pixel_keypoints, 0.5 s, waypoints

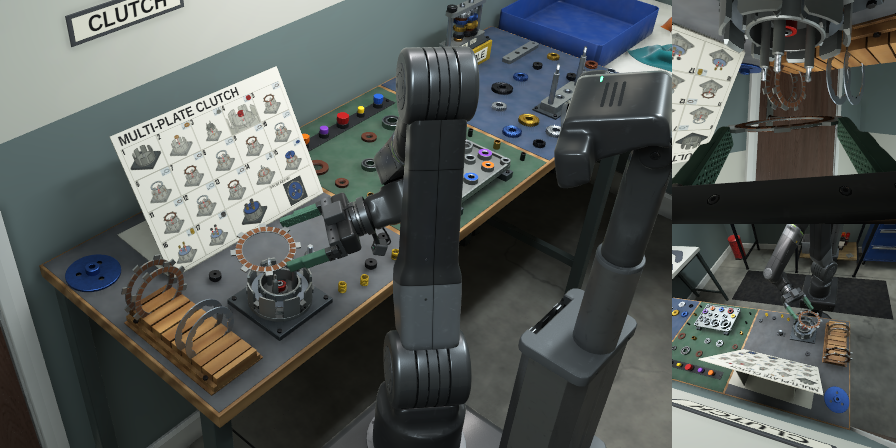R -82 34 1458, -93 34 14, 16 71 -68, 97. Base. Camera 1945, 2 -79 -62

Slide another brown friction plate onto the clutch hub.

R530521516467522517468575519 B500500500
